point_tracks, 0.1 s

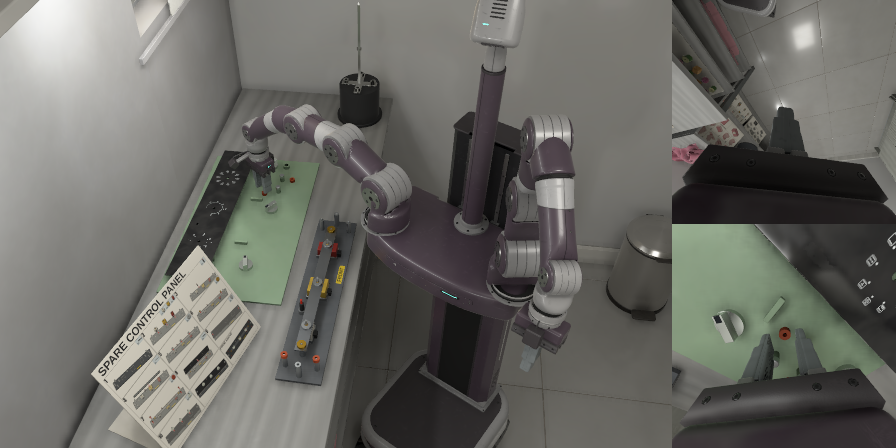R -238 -125 2226, 4 73 69, -66 -50 57, 32. L 389 281 1373, -11 82 56, 78 42 -47, 0. Base. Camera 2309, -3 -72 -69
0: (258.1, 155.8, 2.144)
1: (267.3, 188.6, 2.211)
2: (257.7, 181.1, 2.241)
10: (543.3, 317.7, 1.306)
11: (531.3, 364.3, 1.368)
12: (522.3, 359.2, 1.377)
base: (0.000, 0.000, 0.000)

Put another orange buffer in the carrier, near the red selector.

0: (258.6, 160.8, 2.157)
1: (267.7, 193.1, 2.225)
2: (258.2, 185.6, 2.254)
10: (543.0, 317.5, 1.306)
11: (531.1, 364.2, 1.368)
12: (522.1, 359.1, 1.378)
